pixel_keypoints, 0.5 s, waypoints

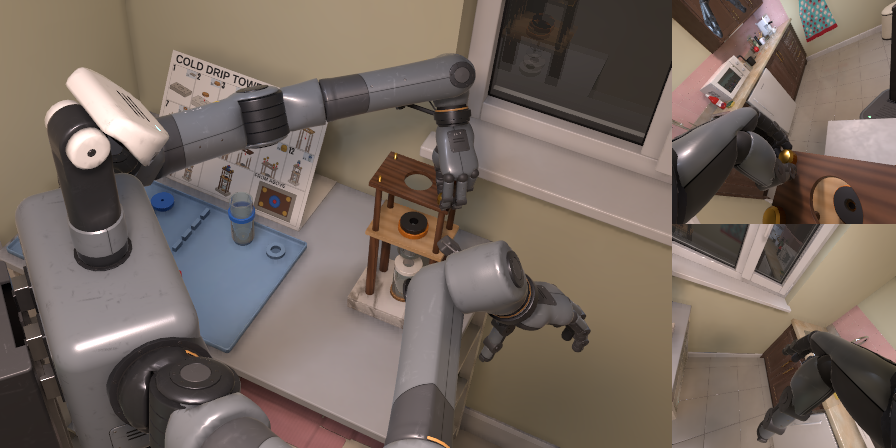R 254 154 1220, -3 69 72, 92 -27 30, 96, tips 17 -13 122, 29 106 123, 6 107 125, -18 107 121. L 199 -50 1658, -3 69 72, -24 -71 67, 16, tips 17 -29 123, 25 -63 125, 6 -60 124, -14 -42 56. Base. Camera 2315, 3 -69 -72

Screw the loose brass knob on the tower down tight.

R704583500649689500723650500 L615381500603447499610463501t500501500i500499500m500500499r500500500 B500500500
